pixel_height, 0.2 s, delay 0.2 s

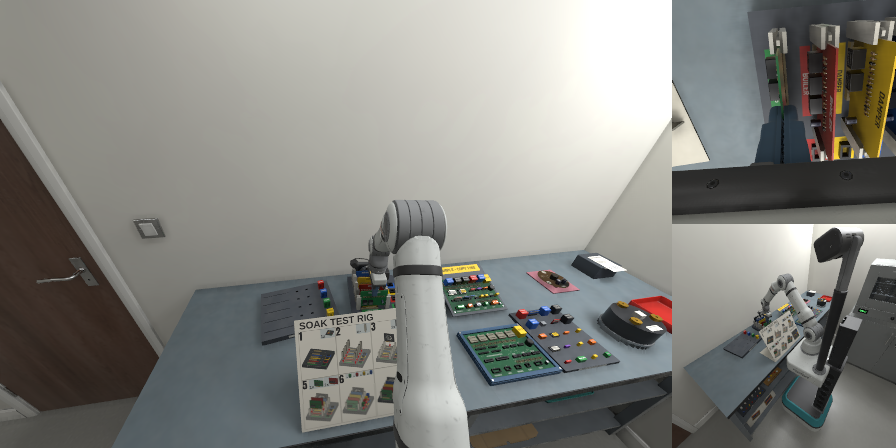R 151 668 639, 0 100 1, -6 -1 100, 0. Base. Camera 791, 0 49 87, 100 0 0

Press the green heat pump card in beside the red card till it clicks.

R373295106499500500500 B500500500
